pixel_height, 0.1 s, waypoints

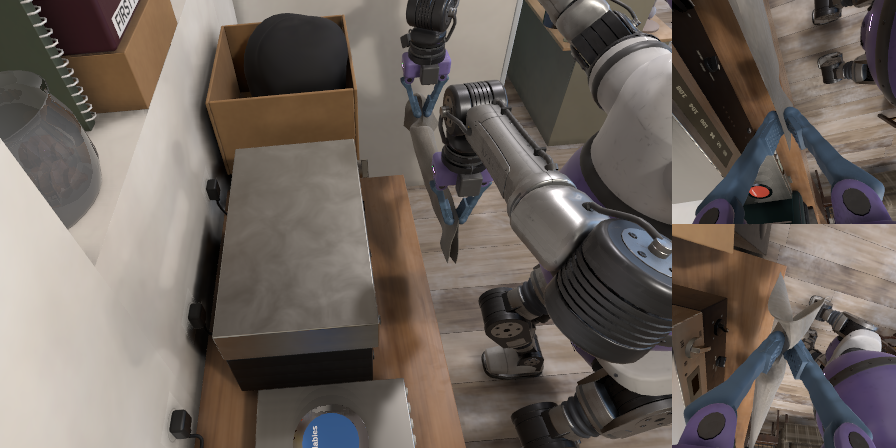R 141 597 841, 0 100 -1, 100 1 6, 2. L 160 596 542, 0 100 0, 100 0 6, 3. Camera 850, -5 75 66, 100 6 0

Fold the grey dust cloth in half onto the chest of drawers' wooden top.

R429125187494495499498 L460225188500500500498
